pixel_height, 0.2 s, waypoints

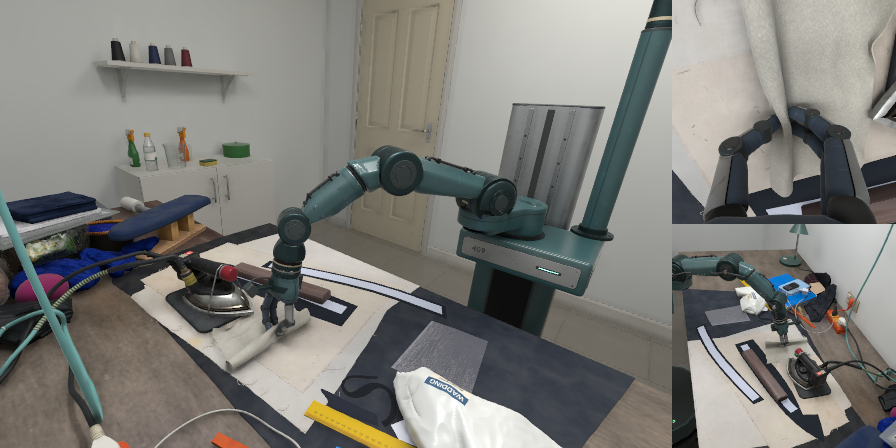R -110 464 588, -15 98 -14, -70 -1 71, 6, tips 0 -9 121, 10 11 122, -10 11 122. Camera 485, 1 36 93, 100 -3 0

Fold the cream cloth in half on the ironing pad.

R277328022500502500502t500499501i500500500m500501501
